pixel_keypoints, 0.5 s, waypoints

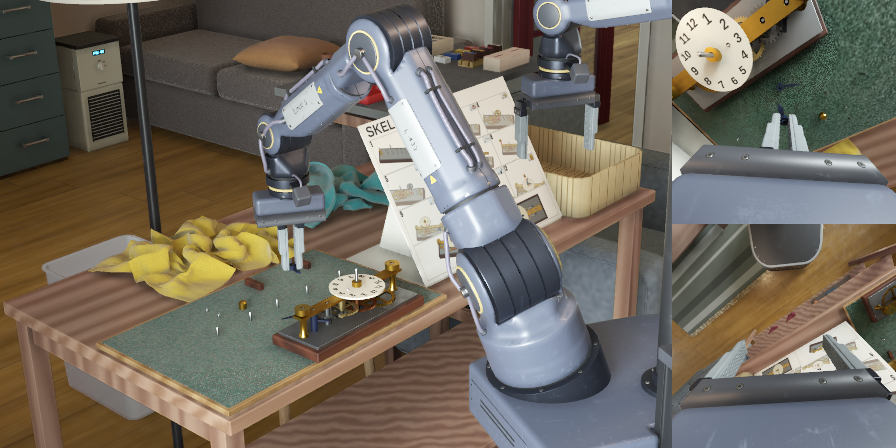R 362 -128 1846, 4 93 37, -96 14 -25, 110. L -72 61 1834, 3 93 37, -98 10 -17, 11. Base. Camera 1632, -4 -93 -37

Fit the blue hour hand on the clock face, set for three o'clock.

R720277500752376500681390500 L491433476488536480498540472 B500500500
